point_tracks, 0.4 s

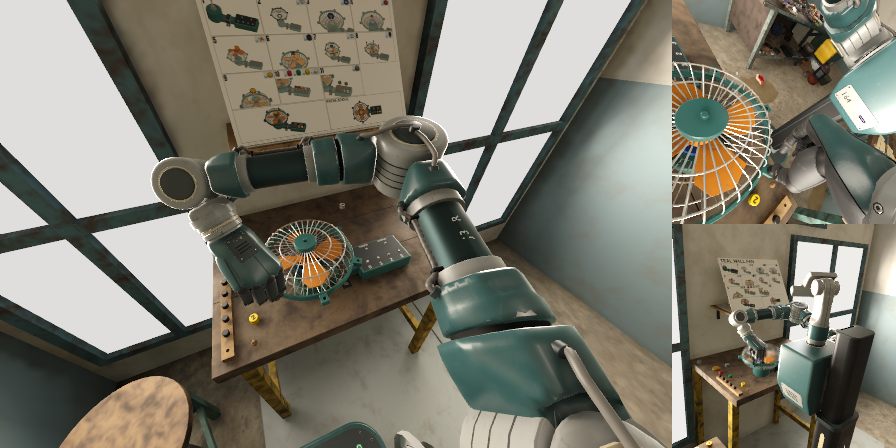R -124 122 418, -2 74 67, 78 43 -45, 8, tips 16 31 123, 15 64 126, 6 44 74, -10 41 66, -21 39 60. Base. Head -21 43. Camera 498, -2 -75 -66
0: (254.5, 244.7, 0.337)
1: (263.7, 284.0, 0.424)
2: (273.5, 292.5, 0.411)
3: (0.016, 0.031, 0.123)
4: (0.015, 0.064, 0.126)
5: (0.006, 0.044, 0.074)
6: (-0.010, 0.041, 0.066)
7: (-0.021, 0.039, 0.060)
base: (0.000, 0.000, 0.000)
head: (-0.364, 0.759)

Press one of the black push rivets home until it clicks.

0: (253.5, 242.2, 0.336)
1: (263.1, 282.6, 0.423)
2: (274.0, 291.8, 0.408)
3: (0.014, 0.028, 0.126)
5: (0.006, 0.043, 0.074)
7: (-0.022, 0.039, 0.059)
